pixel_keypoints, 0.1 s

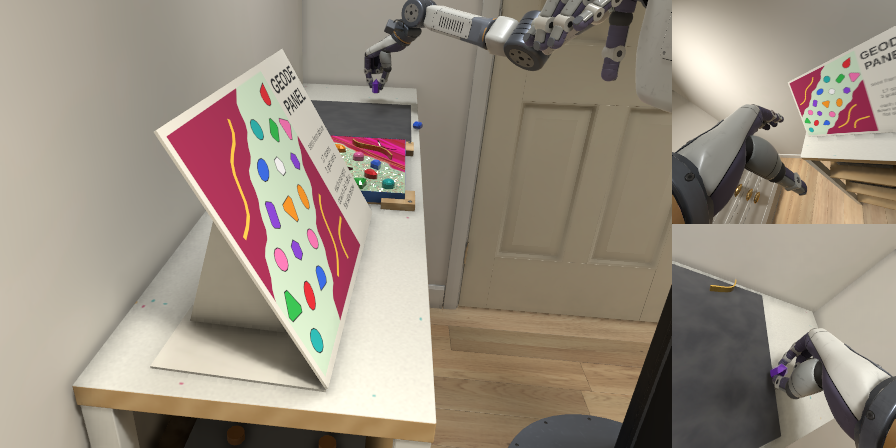R 111 -387 1516, -5 88 47, -77 -33 54, 5, tips 15 33 124, 16 61 126, 7 44 68, -10 40 60, -21 39 54. L 248 -176 566, -34 89 30, 86 16 49, 96, tips 15 12 123, 21 -106 124, 4 -106 125, -13 -107 122, -28 -104 102. Base. Camera 1257, 2 -89 -45

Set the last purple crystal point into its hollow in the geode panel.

R542222471541291473535290470t501511496i502489497m500500497r500501497l500500499 L795102500 B500500500
